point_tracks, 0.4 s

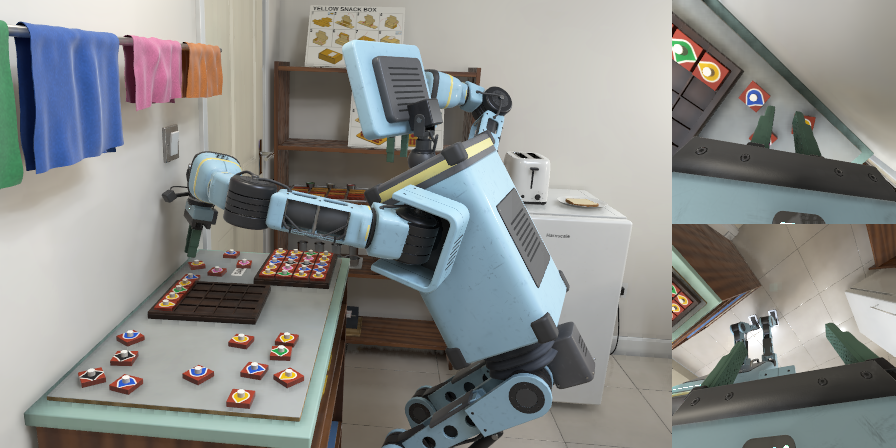R 186 -208 1738, -3 96 27, 43 -23 87, 110. L -366 67 1441, -24 96 17, -41 -25 88, 26. Base. Camera 1392, 3 -96 -27
0: (398.6, 114.6, 1.706)
1: (388.7, 157.4, 1.681)
2: (403.3, 152.1, 1.795)
10: (199.2, 203.5, 1.422)
11: (188.1, 246.8, 1.462)
12: (191.4, 252.1, 1.421)
base: (0.000, 0.000, 0.000)

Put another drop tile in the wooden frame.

0: (398.7, 114.6, 1.706)
1: (388.7, 157.4, 1.681)
2: (403.3, 152.1, 1.794)
10: (204.6, 202.8, 1.470)
11: (192.5, 244.4, 1.510)
12: (195.8, 249.6, 1.469)
